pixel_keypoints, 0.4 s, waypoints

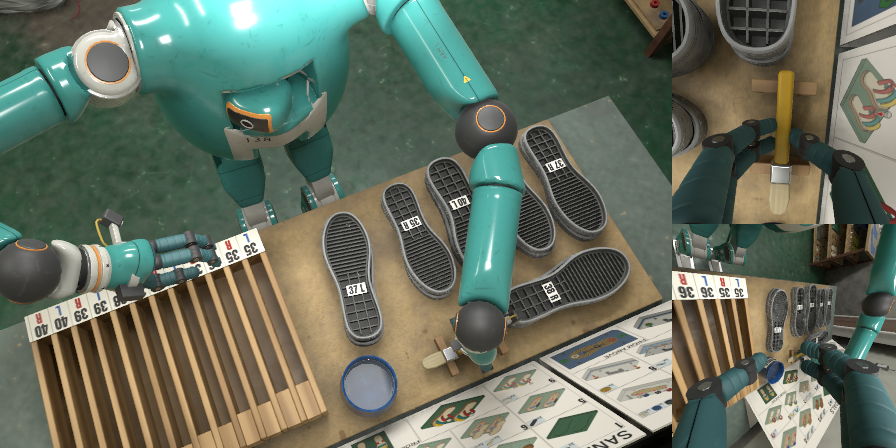R -197 57 856, 67 1 74, 63 -53 -57, 36, tips 0 -27 146, 12 26 147, -12 26 147. L 244 216 1062, 17 30 94, 38 86 -34, 10, tips 0 13 145, 12 -14 146, -12 -14 146. Base. Camera 1118, -2 -38 -93

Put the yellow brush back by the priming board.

R285563500355571499372544502t500500500i500500500m500500500 L639665495639692494631664496t500504500i500497500m500496500 B499500500
